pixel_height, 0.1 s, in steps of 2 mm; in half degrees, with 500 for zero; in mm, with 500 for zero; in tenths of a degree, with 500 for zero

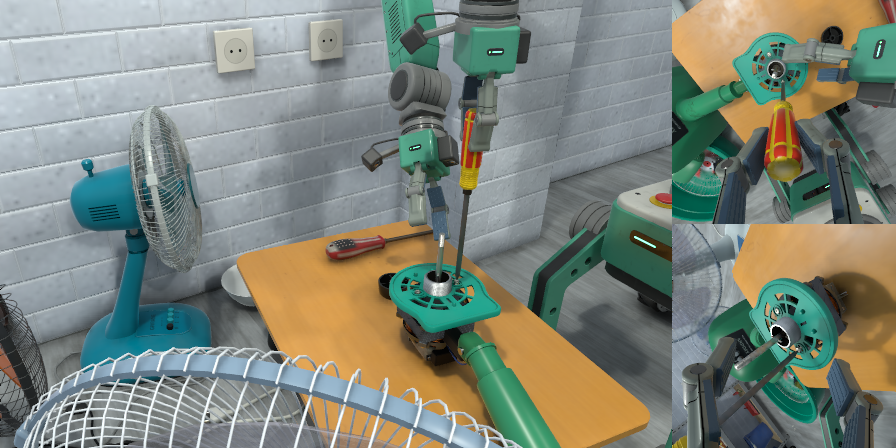R 132 378 710, 3 71 -70, 50 60 63, 80. L 169 230 665, 1 100 1, -10 -1 100, 24. Base. Camera 788, 0 46 89, 100 0 0

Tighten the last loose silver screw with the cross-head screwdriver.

R429226205500500500500 L474135280500439501476 B500500500
